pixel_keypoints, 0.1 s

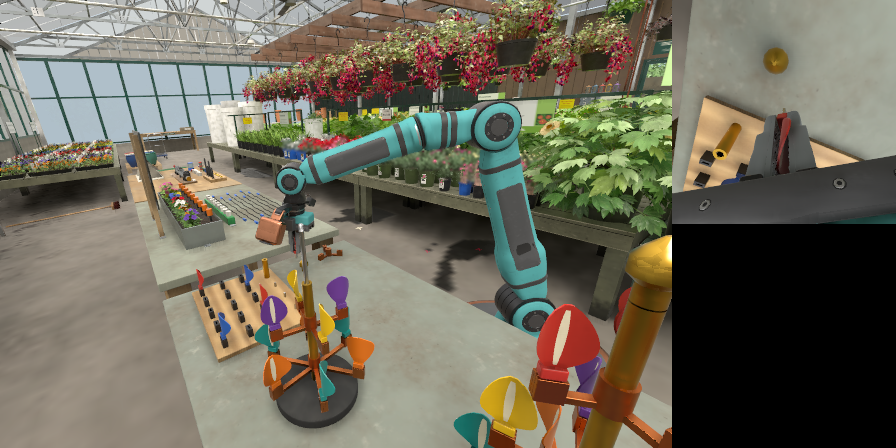R -126 77 963, 0 93 36, 94 12 -31, 9. Base. Camera 509, -5 -94 -35

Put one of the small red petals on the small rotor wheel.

R471475561469524561475526560
